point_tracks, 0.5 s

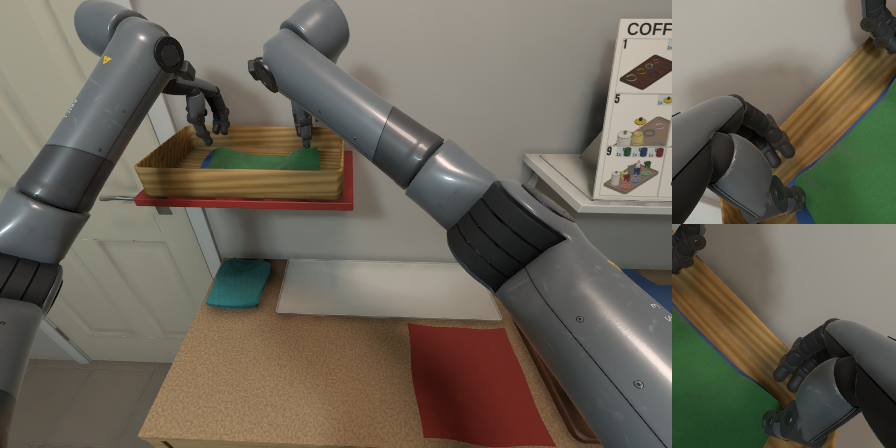R -64 -185 599, -1 73 68, -18 -67 72, 30, tips 17 24 123, 26 70 124, 6 70 125, -13 41 67. L -254 -190 602, 2 72 70, -25 68 -69, 30, tips 17 -24 124, 26 -70 125, 6 -70 125, -13 -40 66. Base. Head 6 38. Camera 673, 0 -79 -62
0: (300.1, 70.5, 0.517)
1: (305.5, 139.3, 0.581)
2: (303.0, 128.4, 0.617)
3: (0.017, 0.024, 0.123)
4: (0.026, 0.070, 0.124)
5: (0.006, 0.070, 0.125)
6: (-0.013, 0.041, 0.067)
10: (191.3, 69.1, 0.518)
11: (206.1, 137.5, 0.585)
12: (219.0, 126.3, 0.619)
13: (0.017, -0.024, 0.124)
14: (0.026, -0.070, 0.125)
15: (0.006, -0.070, 0.125)
16: (-0.013, -0.040, 0.066)
base: (0.000, 0.000, 0.000)
head: (0.104, 0.665)

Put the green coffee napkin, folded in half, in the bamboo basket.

0: (300.7, 73.6, 0.524)
1: (305.8, 141.3, 0.587)
2: (303.3, 130.4, 0.623)
10: (193.2, 71.9, 0.525)
11: (207.5, 139.4, 0.591)
12: (220.3, 128.4, 0.626)
13: (0.017, -0.023, 0.124)
15: (0.006, -0.071, 0.125)
